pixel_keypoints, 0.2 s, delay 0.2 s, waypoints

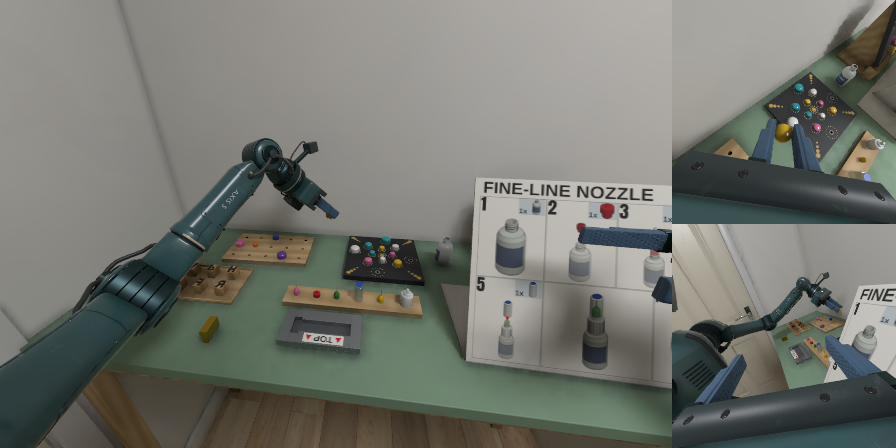R 296 35 259, -95 -8 31, 32 -33 89, 110. L -14 -33 625, 61 47 64, 49 40 -77, 23. Base. Camera 1212, 0 -89 -46

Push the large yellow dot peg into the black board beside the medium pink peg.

R907574500 L482428481520479463518474438 B500500500
